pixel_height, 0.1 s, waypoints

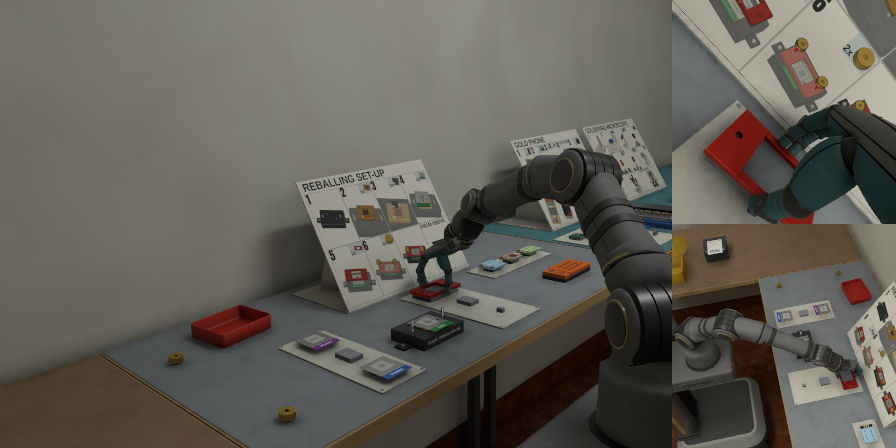R 198 461 1347, 0 100 0, -69 0 72, 52, tips 13 8 105, 17 72 105, 3 72 105. Base. Camera 487, -1 23 97, 100 5 0

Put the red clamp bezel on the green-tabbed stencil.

R434276045500500500486t500510500i500492499m500496499 B500500500
